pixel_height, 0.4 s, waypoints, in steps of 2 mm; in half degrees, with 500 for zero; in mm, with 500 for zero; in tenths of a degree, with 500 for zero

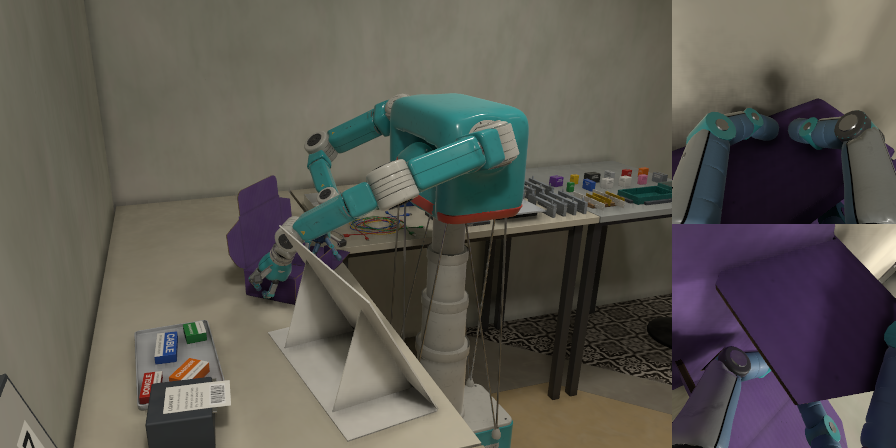R -92 678 1604, -32 55 -77, -21 -84 -51, 0, tips 0 -7 123, 97 0 107, 0 3 122, -88 0 113. L -197 689 1419, -41 84 35, -89 -28 -37, 13, tips 0 14 119, 15 0 119, 0 -13 119, -12 0 118. Base. Camera 1538, 0 34 94, 100 1 0

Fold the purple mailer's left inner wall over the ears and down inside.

R306256430500499500500t500502498i501500498m500496498r502500501 L263288423503499505487t500495498i484505490m499503499r514505492 B500500500
